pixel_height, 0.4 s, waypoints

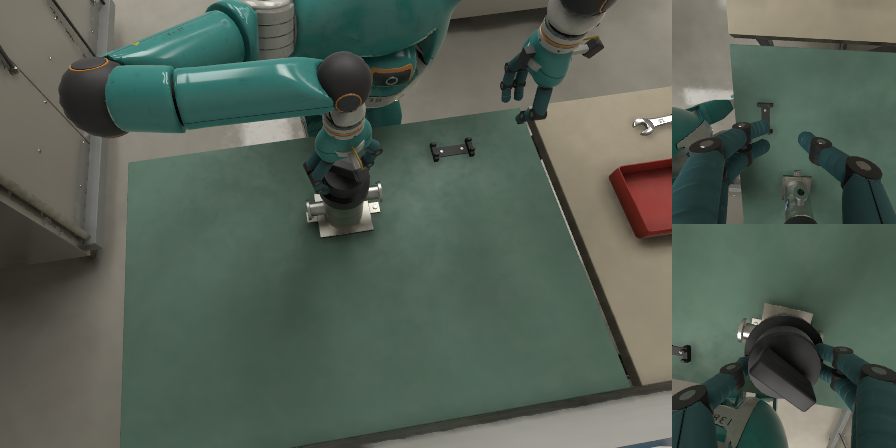R 7 672 379, 1 100 0, -91 0 -41, 64, tips 0 -41 145, 12 40 146, -12 39 146. L 309 619 485, -1 100 0, 15 0 -99, 30, tips 0 24 145, 12 -23 146, -12 -23 147. Base. Camera 833, -1 92 39, 100 1 0

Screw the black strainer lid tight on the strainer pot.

R342174161501603499486t500529493i500478496m500479497 L517104214500500500501t500500500i500500500m500500500 B500500500
